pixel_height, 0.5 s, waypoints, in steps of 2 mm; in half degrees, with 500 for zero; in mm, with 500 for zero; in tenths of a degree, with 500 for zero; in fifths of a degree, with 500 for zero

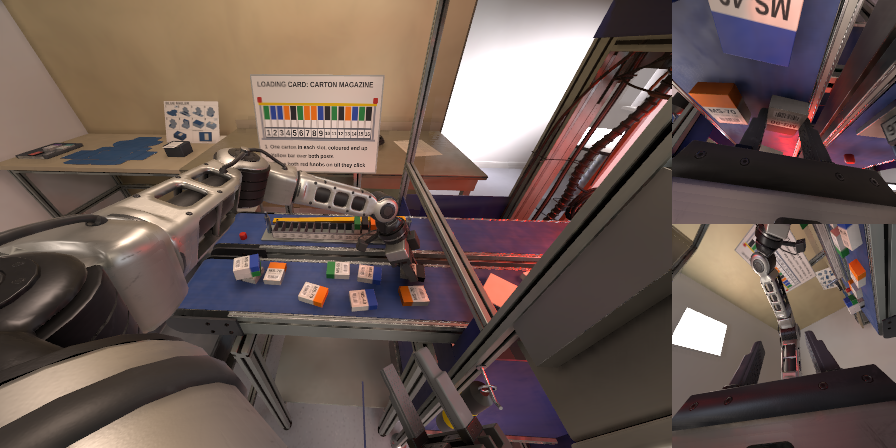R 90 319 111, -41 -26 88, -47 88 4, 57. L 201 457 391, 49 87 -12, 23 0 97, 43. Base. Head 36 38. Camera 1374, 0 61 79, 100 0 0

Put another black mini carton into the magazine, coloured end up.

R405368527 L397254490500500500492 B500500500 E500500
